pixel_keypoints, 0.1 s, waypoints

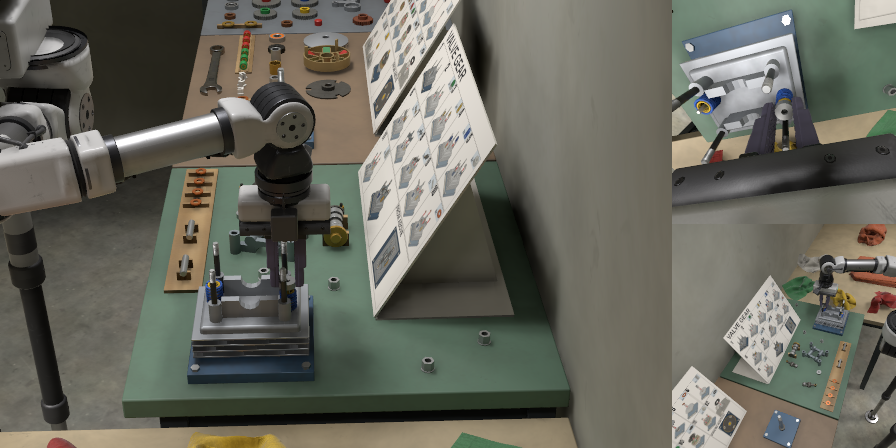R -62 65 1414, 1 86 51, 100 -2 2, 20. Base. Camera 890, -1 -86 -51

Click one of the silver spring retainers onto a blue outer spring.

R447456501443579502458579501 B500500500
